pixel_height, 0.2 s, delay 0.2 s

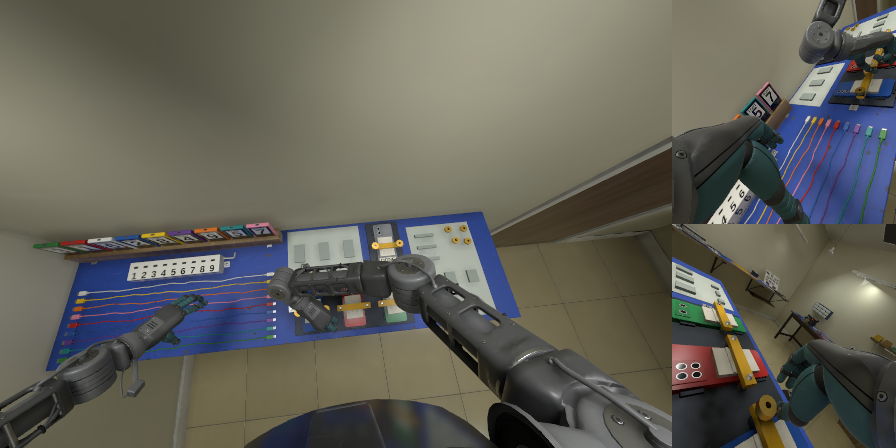R -29 814 -20, 19 96 -18, 71 -27 -65, 26, tips 11 31 122, 24 71 126, 6 71 125, -10 41 66. L -423 709 -27, 0 100 0, -44 0 -90, 96, tips 15 12 123, 21 -106 124, 4 -106 125, -13 -107 122. Base. Head -9 69. Camera 864, 0 93 36, 100 0 0

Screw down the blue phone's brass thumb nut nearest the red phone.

R326310048506500505513t504487502i500500500m500500500r500500500 L189320155 B500500500 E499500
